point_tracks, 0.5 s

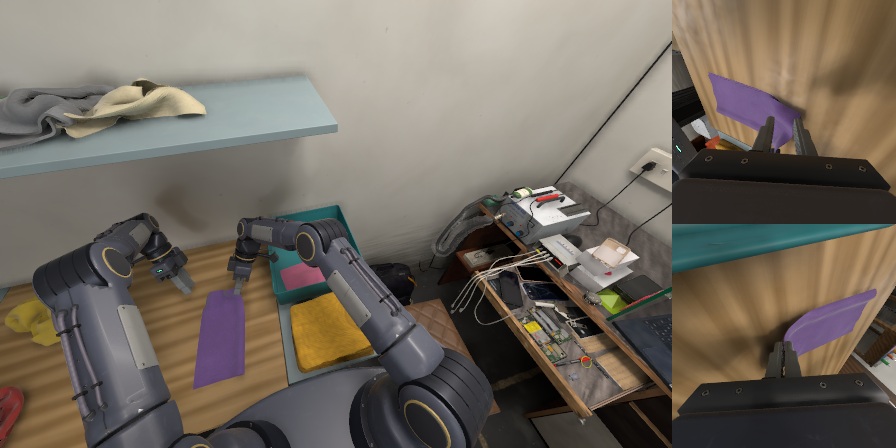R -325 218 807, -32 91 28, 26 37 -89, 2. L -464 198 771, 34 83 44, -26 -36 89, 27. Base. Camera 1572, 0 -68 -73
0: (244.2, 257.5, 0.773)
1: (236.8, 287.0, 0.817)
2: (236.1, 291.1, 0.797)
10: (163.0, 256.2, 0.719)
11: (189.5, 281.5, 0.792)
12: (185.4, 290.3, 0.750)
base: (0.000, 0.000, 0.000)

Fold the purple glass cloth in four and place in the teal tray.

0: (244.2, 257.5, 0.773)
1: (236.8, 287.2, 0.816)
2: (236.2, 290.9, 0.798)
10: (176.4, 254.5, 0.747)
11: (202.6, 279.7, 0.814)
12: (198.9, 287.3, 0.771)
